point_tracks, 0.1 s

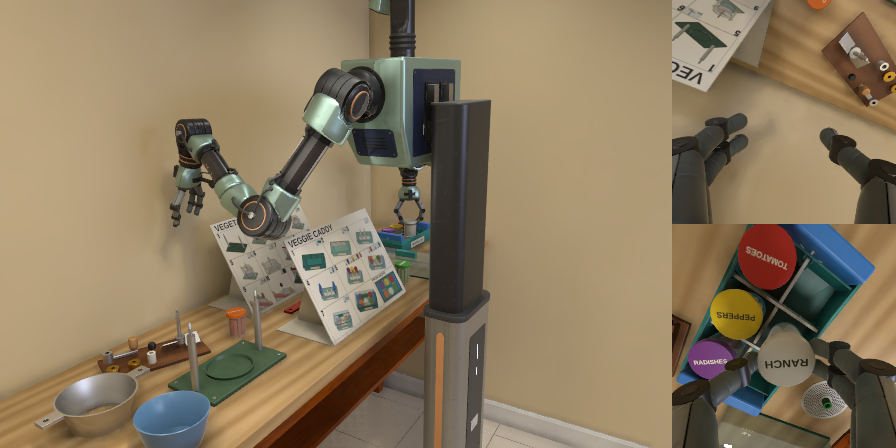R 303 -15 2177, 5 97 25, 100 -5 -2, 46, tips 0 -31 145, 12 32 146, -12 32 146. L -408 -25 1431, -21 88 43, -25 38 -89, 71, tips 0 45 145, 12 -44 147, -12 -44 147. Base. Camera 1520, -3 -97 -26
0: (408.2, 190.8, 2.147)
1: (400.6, 219.8, 2.178)
2: (416.7, 219.1, 2.176)
3: (0.000, -0.031, 0.145)
4: (0.012, 0.032, 0.146)
5: (-0.012, 0.032, 0.146)
10: (188.3, 173.2, 1.379)
11: (175.3, 220.2, 1.390)
12: (192.5, 207.9, 1.472)
13: (0.000, 0.045, 0.145)
14: (0.012, -0.044, 0.147)
15: (-0.012, -0.044, 0.147)
base: (0.000, 0.000, 0.000)

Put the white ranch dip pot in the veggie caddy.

0: (408.3, 197.2, 2.153)
1: (402.6, 225.9, 2.184)
2: (415.0, 225.3, 2.183)
3: (0.000, -0.001, 0.134)
4: (0.012, 0.007, 0.139)
5: (-0.012, 0.007, 0.138)
10: (188.4, 173.1, 1.379)
11: (175.4, 220.2, 1.390)
12: (192.6, 207.9, 1.471)
